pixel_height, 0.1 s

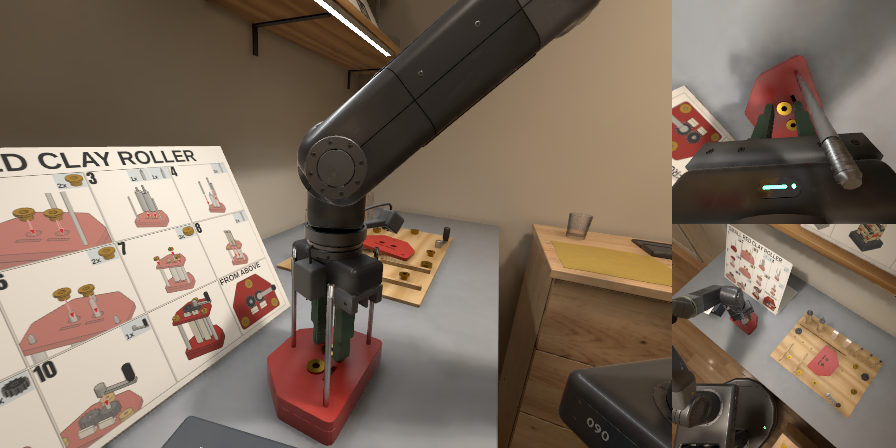R 5 245 326, 1 100 1, 65 0 -76, 28. Base. Camera 291, 1 28 96, 100 -4 0

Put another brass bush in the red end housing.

R330320070501498499500 B500500500
